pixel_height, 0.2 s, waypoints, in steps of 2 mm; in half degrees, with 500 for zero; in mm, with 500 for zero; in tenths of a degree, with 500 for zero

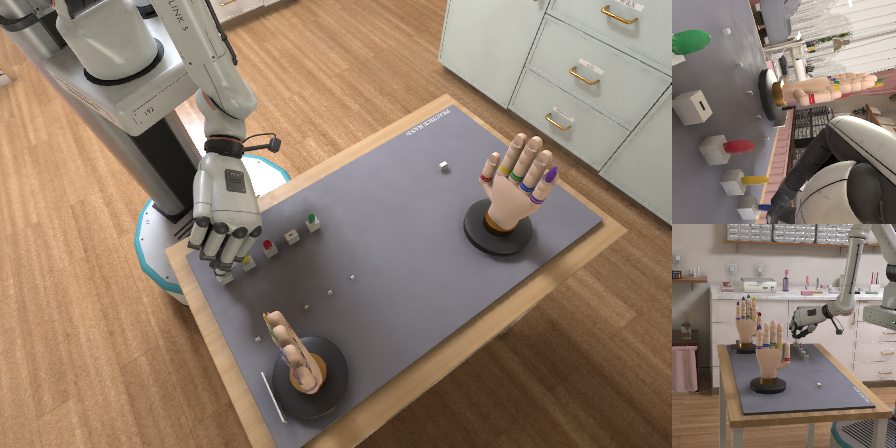R -263 587 286, -49 73 -47, 53 -18 -83, 0, tips 22 57 176, 23 74 178, 9 62 97, -14 58 86, -30 57 78. Base. Camera 1373, -7 85 52, 100 8 0

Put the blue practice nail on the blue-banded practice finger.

R217257404501498501500t502517494i503484493m500500496r500501496l500501498 B500500500
